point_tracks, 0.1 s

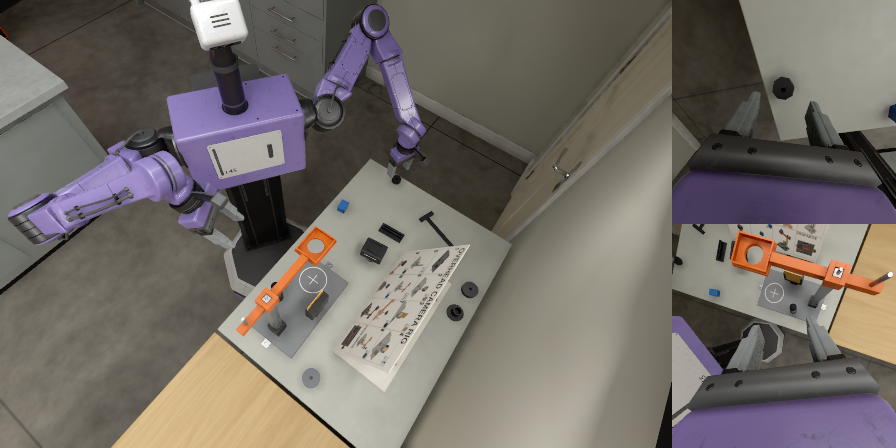R -237 14 825, 42 49 76, -15 87 -47, 60. L 235 -205 1362, -5 48 88, -84 45 -29, 64. Base. Camera 1166, 5 -47 -88
0: (193.0, 200.9, 0.733)
1: (236.0, 214.0, 0.844)
2: (225.9, 244.9, 0.806)
10: (404.5, 147.5, 1.257)
11: (388.6, 173.1, 1.350)
12: (406.4, 164.0, 1.375)
base: (0.000, 0.000, 0.000)

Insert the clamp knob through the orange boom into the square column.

0: (191.1, 184.2, 0.742)
1: (234.9, 203.7, 0.847)
2: (218.4, 232.5, 0.811)
10: (404.5, 147.5, 1.257)
11: (388.6, 173.2, 1.350)
12: (406.4, 164.0, 1.374)
